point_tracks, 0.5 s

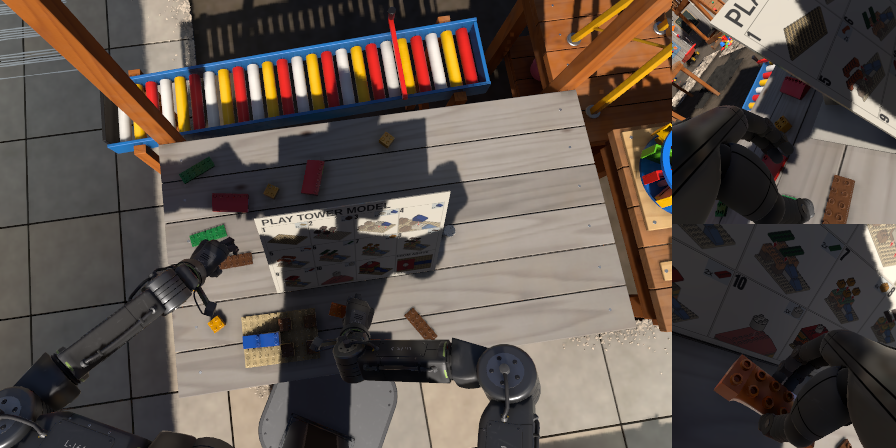R 33 217 1074, -8 23 97, 27 -93 24, 27, tips 13 19 104, 20 58 105, 6 59 105, -8 35 47, -18 35 43. L -254 85 1013, 2 19 98, -50 85 -16, 42, tips 13 -12 104, 20 -66 105, 6 -67 105, -8 -34 55, -18 -33 50. Base. Camera 1933, 1 -17 -98
0: (354.7, 310.2, 0.957)
1: (346.2, 321.3, 1.068)
2: (351.1, 302.6, 1.079)
3: (0.013, 0.019, 0.104)
4: (0.020, 0.058, 0.105)
5: (0.006, 0.059, 0.105)
6: (-0.008, 0.035, 0.047)
7: (-0.018, 0.035, 0.043)
10: (208.6, 253.4, 0.895)
11: (217.3, 271.7, 1.008)
12: (231.8, 248.2, 1.017)
13: (0.013, -0.012, 0.104)
14: (0.020, -0.066, 0.105)
15: (0.006, -0.067, 0.105)
16: (-0.008, -0.034, 0.055)
17: (-0.018, -0.033, 0.050)
base: (0.000, 0.000, 0.000)

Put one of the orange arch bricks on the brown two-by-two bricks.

0: (299.6, 322.2, 0.948)
1: (302.9, 327.0, 1.063)
2: (301.9, 313.7, 1.068)
3: (0.016, 0.037, 0.099)
4: (0.019, 0.047, 0.102)
5: (0.005, 0.051, 0.102)
6: (-0.009, 0.036, 0.047)
10: (208.6, 253.4, 0.895)
11: (217.3, 271.7, 1.008)
12: (231.8, 248.3, 1.017)
13: (0.013, -0.012, 0.105)
15: (0.006, -0.068, 0.105)
